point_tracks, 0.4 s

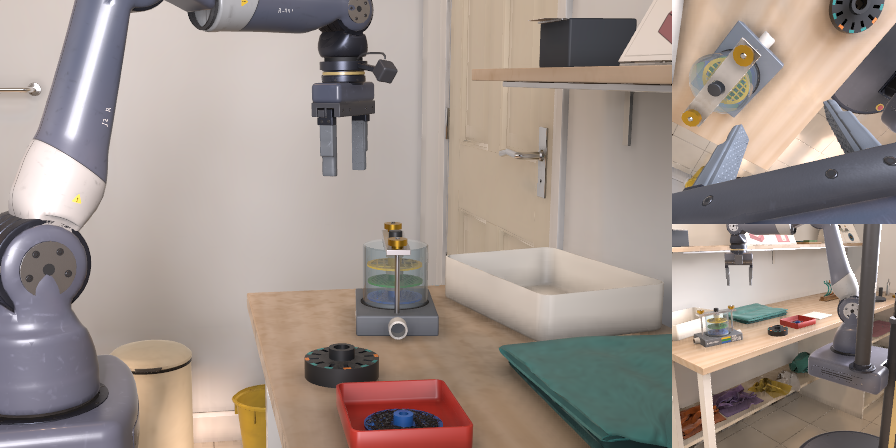R 13 -87 1331, 2 99 17, -49 15 -86, 80. Camera 391, 0 -99 -16
0: (342.8, 81.9, 1.311)
1: (359.6, 160.7, 1.374)
2: (327.2, 167.3, 1.288)

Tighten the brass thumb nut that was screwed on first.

0: (334.4, 73.7, 1.309)
1: (348.1, 153.0, 1.374)
2: (321.5, 159.1, 1.284)
